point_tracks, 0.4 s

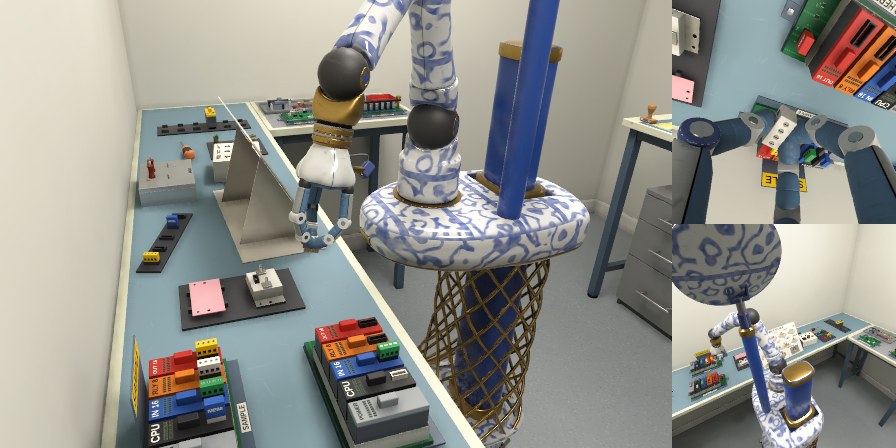R -35 25 802, -18 95 24, 24 28 -93, 7, tips 0 -15 145, 4 8 142, -6 8 143. Base. Camera 578, 0 -89 -45
0: (326.4, 163.2, 0.774)
1: (310.9, 236.6, 0.815)
2: (314.4, 241.9, 0.790)
3: (0.000, -0.015, 0.145)
4: (0.004, 0.008, 0.142)
5: (-0.006, 0.008, 0.143)
base: (0.000, 0.000, 0.000)

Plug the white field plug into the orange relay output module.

0: (368.3, 217.8, 0.709)
1: (356.3, 283.4, 0.782)
2: (368.2, 302.4, 0.736)
3: (0.000, 0.017, 0.122)
4: (-0.026, -0.014, 0.110)
5: (0.023, -0.014, 0.112)
